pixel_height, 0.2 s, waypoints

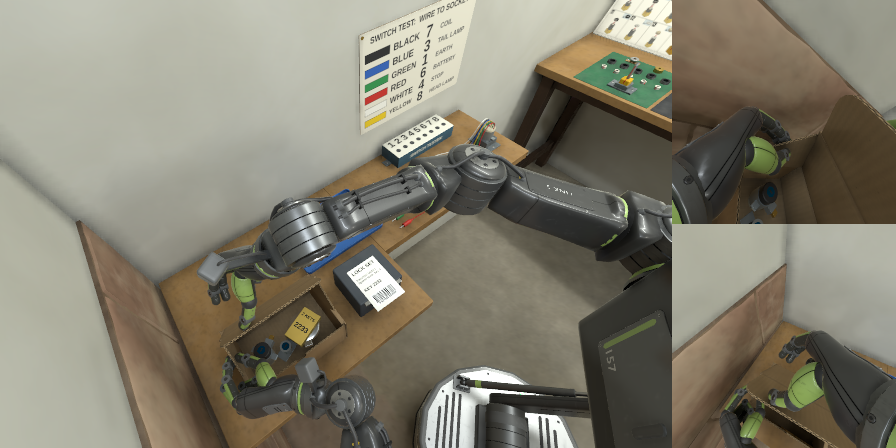R -198 489 200, -28 86 -42, -70 11 70, 51, tips 15 14 124, 24 80 125, 6 80 125, -10 40 66, -21 39 60. L -221 610 153, -63 29 72, 74 -5 67, 0, tips 12 -43 122, 22 -54 124, 7 -56 125, -10 -43 56, -22 -42 51. Base. Camera 758, -6 81 59, 100 7 0

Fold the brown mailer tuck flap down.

R232307268499501500501t500499500i500500500m500500500r500500499l500500500 L236359147499501500500t500502500i500498500m500498500r500500500l501502502 B500500500
